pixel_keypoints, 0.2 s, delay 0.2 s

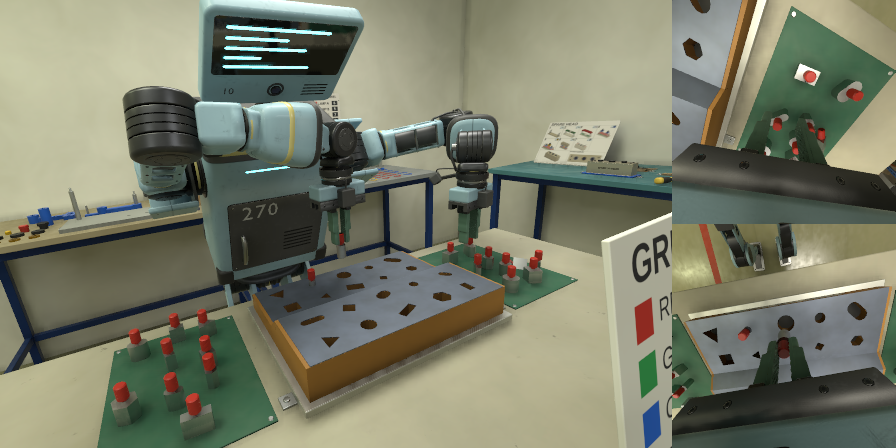R 10 29 735, 7 95 30, 85 -21 48, 15. L 317 27 802, 6 95 29, 76 -24 60, 34. Base. Camera 378, -7 -95 -29

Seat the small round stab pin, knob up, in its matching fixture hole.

R526447559524525558533521553 L653447521655514521646524520 B500500500
